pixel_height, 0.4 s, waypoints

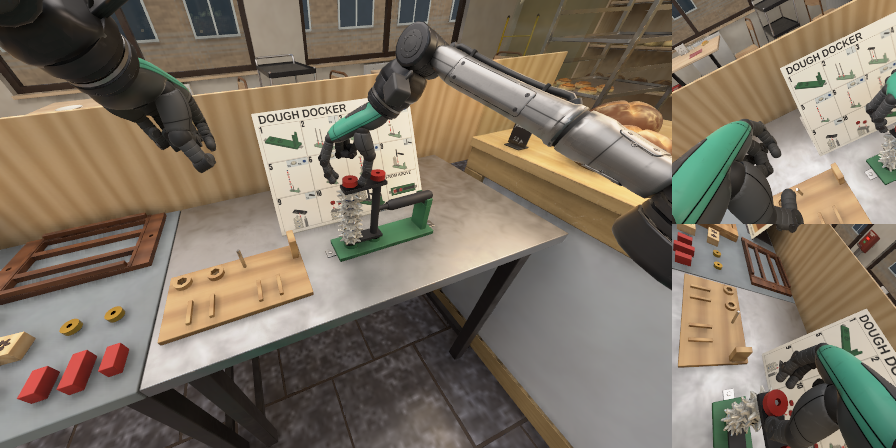R 12 230 419, -1 100 0, -95 -1 32, 42, tips 15 18 124, 24 75 125, 6 75 125, -10 40 66, -21 39 59. L -177 138 318, 25 96 9, 35 0 -94, 25, tips 16 -19 106, 16 -75 108, 7 -44 74, -10 -40 66, -21 -40 59. Base. Head 10 24. Camera 419, -3 64 77, 100 5 0

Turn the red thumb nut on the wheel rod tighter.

R347177189500500500499t500501500i500499500m500499500r500500500l500500500 L214159281500501501499t500500500i500499501m500501499r500500500l499500499 B500500500 E499500
